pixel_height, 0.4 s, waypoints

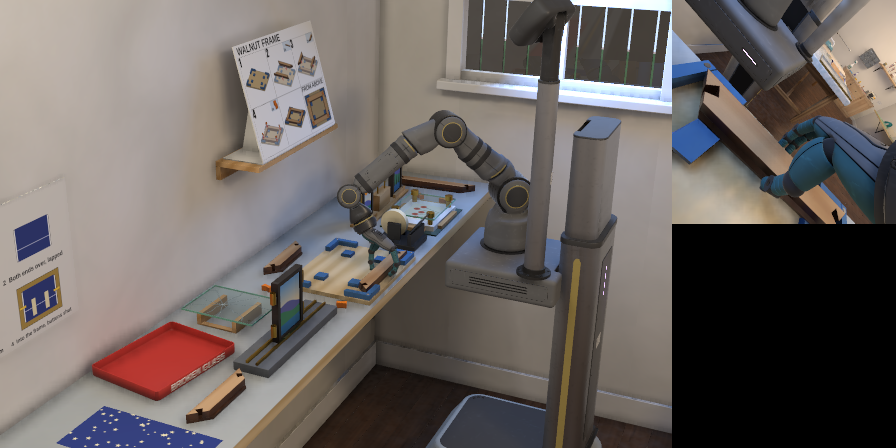R 124 1071 2394, -6 100 -1, 89 5 -44, 43, tips 12 11 105, 18 67 105, 3 67 106. Base. Camera 1102, 0 37 93, 100 0 0

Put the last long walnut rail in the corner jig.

R384250070501514500501t500500500i500500500m500500500 B500500500
